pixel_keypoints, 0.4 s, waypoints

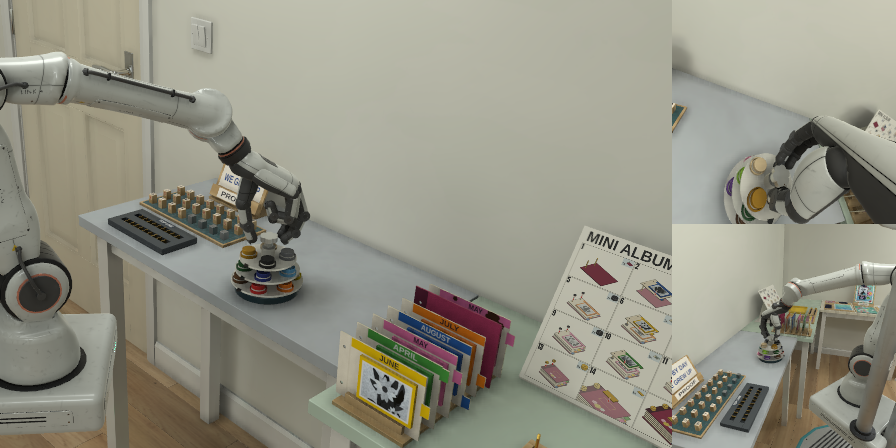R -139 19 1574, -8 92 39, 94 -6 34, 45, tips 21 33 177, 34 99 178, 9 100 178, -14 57 94, -30 55 84. Base. Camera 1595, 8 -91 -40

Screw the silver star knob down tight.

R435432498419519491445507507t500500500i500500500m500500500r500500500l500500500 B500500500
